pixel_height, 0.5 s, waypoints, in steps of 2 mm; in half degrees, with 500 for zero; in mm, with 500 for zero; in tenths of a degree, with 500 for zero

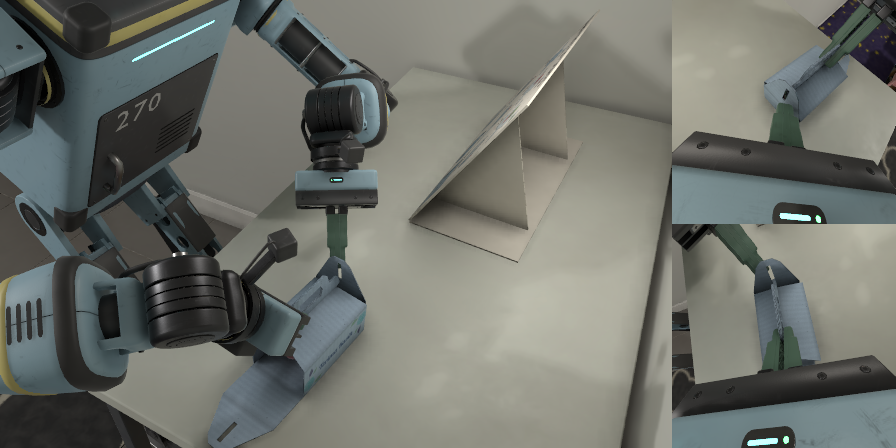R -53 534 460, 40 74 55, 80 0 -59, 3. L 1 537 567, 2 70 -71, -100 0 -3, 0. Base. Camera 1443, 0 64 77, 100 0 0

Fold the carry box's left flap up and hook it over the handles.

R292315456500500501503 L331264453500500500500 B500500500
